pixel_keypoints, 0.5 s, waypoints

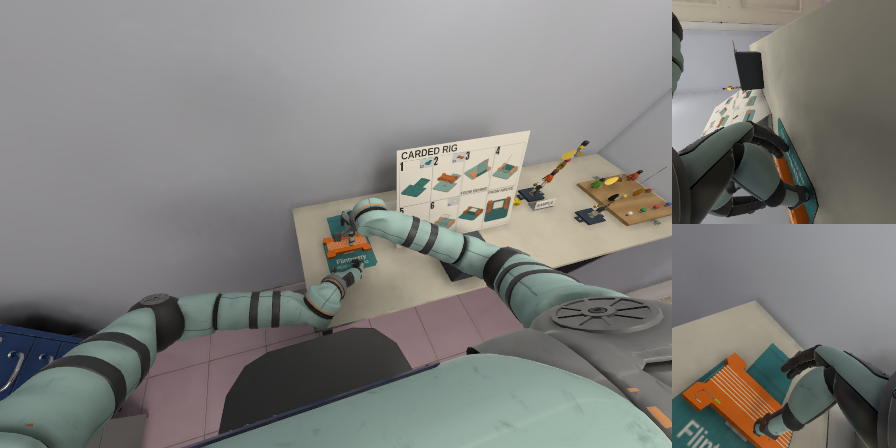R 35 26 692, -4 63 77, -25 -76 61, 64, tips 12 1 105, 18 78 105, 3 77 106. L 26 129 663, -19 -19 96, -95 27 -13, 49, tips 12 -9 104, 18 -70 105, 3 -70 105. Base. Head -15 51. Camera 628, 2 -58 -81

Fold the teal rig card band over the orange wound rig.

R505444584507498569502481552t500511500i500485500m500486500 L518592517495571513519560516t513500499i507499501m500500500 B500500500
